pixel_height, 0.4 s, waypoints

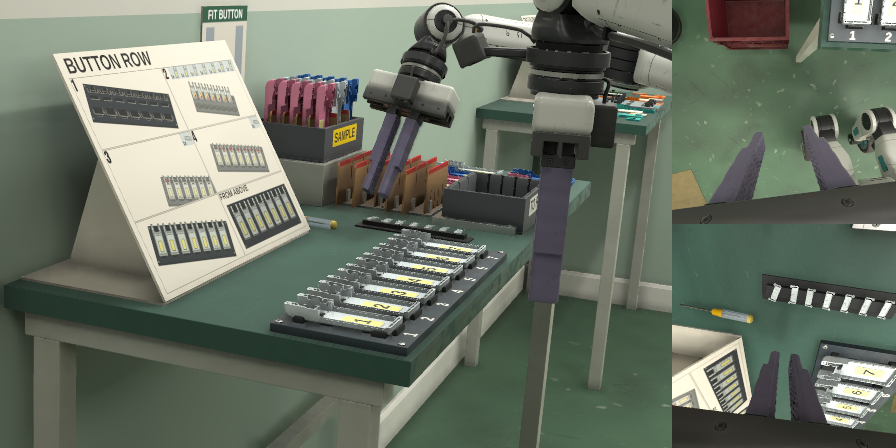R 79 303 1580, -30 87 -38, 89 12 -44, 13. L 201 257 953, 0 100 0, 18 0 98, 51. Base. Camera 379, 1 22 97, 100 -6 0

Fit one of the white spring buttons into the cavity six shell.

R374193051482528496500 L544277123500501500500 B500500500
